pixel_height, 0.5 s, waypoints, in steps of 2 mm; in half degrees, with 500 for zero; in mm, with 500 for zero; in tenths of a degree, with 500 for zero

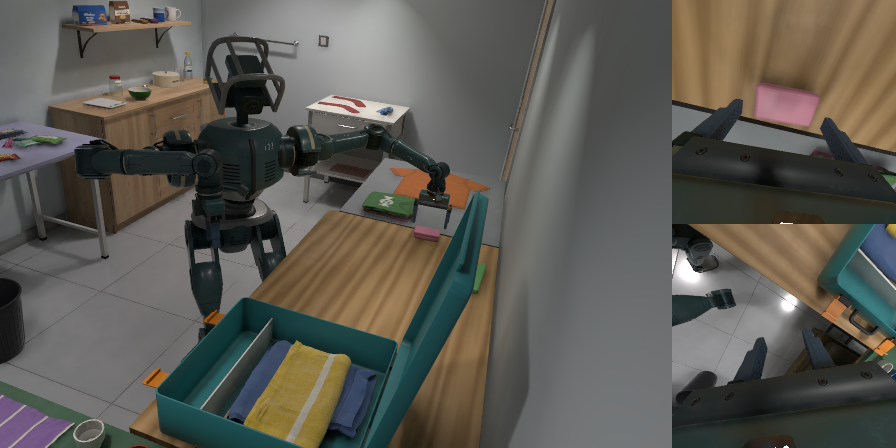R -270 643 1141, 7 99 -10, 44 -11 -89, 50. L 433 798 1681, 1 100 0, -96 1 29, 110. Base. Camera 1646, 4 45 89, 100 -9 0

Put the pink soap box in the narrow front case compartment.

R212239502 L426231402500498500500 B500500500
